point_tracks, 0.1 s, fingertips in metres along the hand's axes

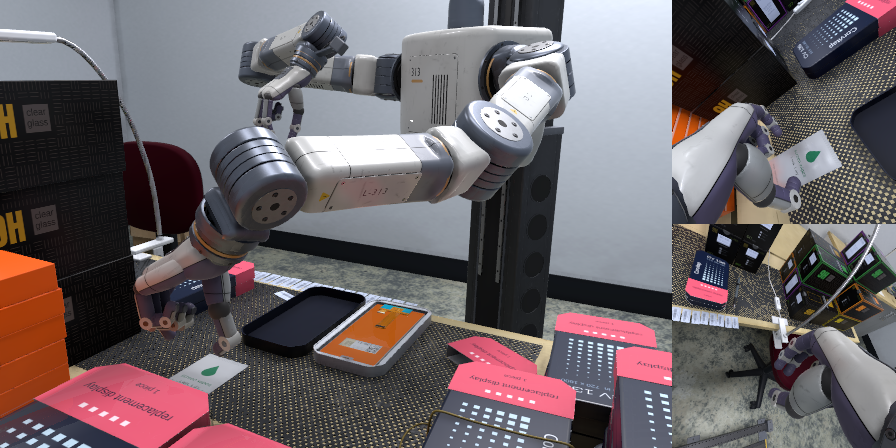R -108 -176 1104, 1 97 26, -89 12 -44, 24, tips 15 27 124, 24 66 125, 6 66 125, -10 40 66, -21 39 60. L -155 131 604, 0 97 26, 88 13 -46, 38, tips 15 -10 115, 16 -83 116, 6 -44 74, -10 -40 66, -22 -39 59. Base. Camera 1026, -1 -97 -26
0: (279.0, 72.7, 1.073)
1: (291.1, 134.4, 1.113)
2: (270.6, 135.5, 1.094)
3 thumb: (0.015, 0.027, 0.124)
4 index: (0.024, 0.066, 0.125)
5 middle: (0.006, 0.066, 0.125)
6 ring: (-0.010, 0.040, 0.066)
7 little: (-0.021, 0.039, 0.060)
10: (186.1, 237.4, 0.573)
11: (214.0, 348.8, 0.591)
12: (173.4, 336.8, 0.618)
13 thumb: (0.015, -0.010, 0.115)
14 index: (0.016, -0.083, 0.116)
15 middle: (0.006, -0.044, 0.074)
16 ring: (-0.010, -0.040, 0.066)
17 little: (-0.022, -0.039, 0.059)
base: (0.000, 0.000, 0.000)

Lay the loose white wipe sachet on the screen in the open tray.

0: (278.8, 72.7, 1.073)
1: (291.1, 134.4, 1.113)
2: (270.4, 135.6, 1.094)
3 thumb: (0.015, 0.027, 0.125)
4 index: (0.023, 0.066, 0.126)
6 ring: (-0.010, 0.040, 0.067)
7 little: (-0.021, 0.039, 0.059)
10: (186.8, 246.7, 0.576)
11: (214.7, 357.3, 0.594)
12: (174.0, 344.9, 0.620)
13 thumb: (0.015, -0.010, 0.114)
14 index: (0.015, -0.084, 0.116)
15 middle: (0.006, -0.043, 0.073)
17 little: (-0.021, -0.039, 0.060)
